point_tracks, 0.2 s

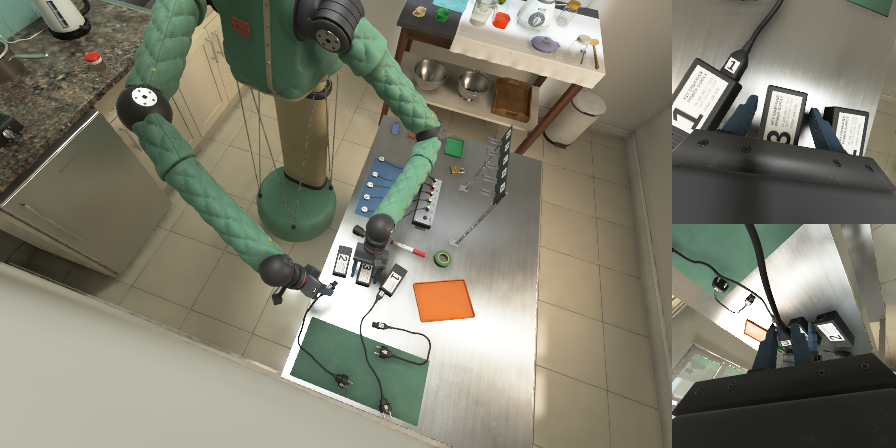R -29 199 926, 58 40 71, -61 -37 70, 20. L 98 184 1068, -19 82 54, -96 -27 8, 70. Camera 1041, 6 -46 -88
0: (298.9, 277.9, 0.840)
1: (329.2, 292.3, 0.911)
2: (321.4, 285.5, 0.940)
10: (372.0, 248.9, 1.004)
11: (350.8, 272.0, 1.071)
12: (375.7, 279.3, 1.064)

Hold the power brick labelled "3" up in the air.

0: (298.9, 277.9, 0.840)
1: (327.2, 290.6, 0.918)
2: (323.3, 287.2, 0.933)
10: (372.3, 248.9, 1.003)
11: (356.3, 273.5, 1.070)
12: (370.6, 277.7, 1.066)
